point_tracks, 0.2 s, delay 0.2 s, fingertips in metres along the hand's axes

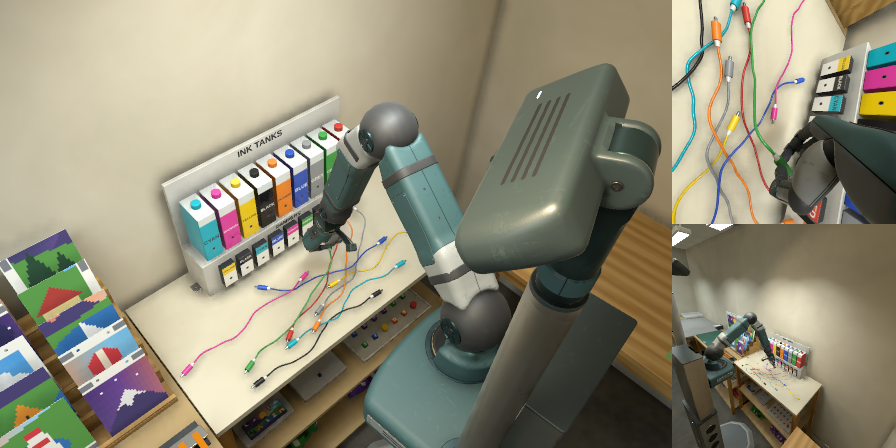R -17 57 1456, 39 21 90, -89 32 31, 2, tips 17 34 107, 19 55 109, 6 45 63. Base. Camera 1197, 1 -68 -74
0: (309.1, 235.7, 1.349)
1: (332.1, 242.9, 1.453)
2: (324.9, 245.5, 1.460)
3 thumb: (0.017, 0.034, 0.107)
4 index: (0.019, 0.055, 0.109)
5 middle: (0.006, 0.045, 0.063)
base: (0.000, 0.000, 0.000)

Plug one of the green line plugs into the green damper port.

0: (308.8, 233.9, 1.366)
1: (331.0, 237.8, 1.473)
2: (325.2, 241.9, 1.478)
3 thumb: (0.019, 0.047, 0.099)
4 index: (0.021, 0.042, 0.100)
5 middle: (0.006, 0.045, 0.062)
